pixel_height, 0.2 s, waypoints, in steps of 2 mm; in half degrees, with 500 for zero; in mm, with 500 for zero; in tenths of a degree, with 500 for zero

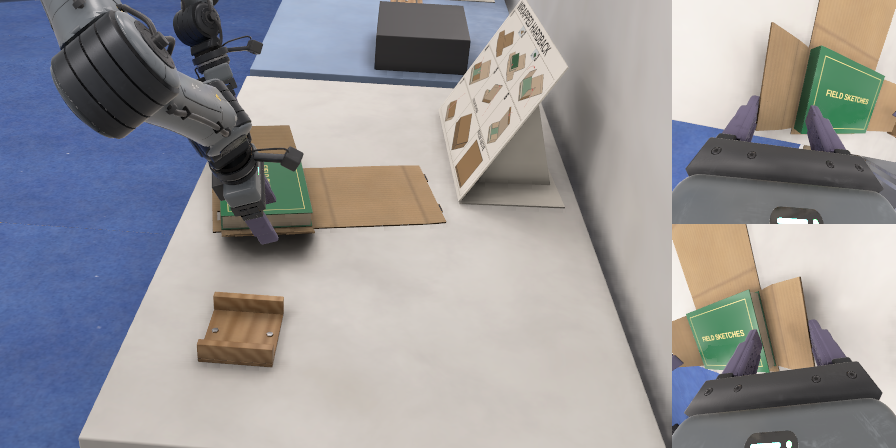R -85 664 1129, 30 87 38, 10 37 -92, 67. L -160 664 1460, 39 87 -29, 14 -37 -92, 66. Base. Camera 1577, 2 51 86, 100 -4 0

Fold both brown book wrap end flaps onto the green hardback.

R265207462520500501494 L239123462482500496495 B500500500
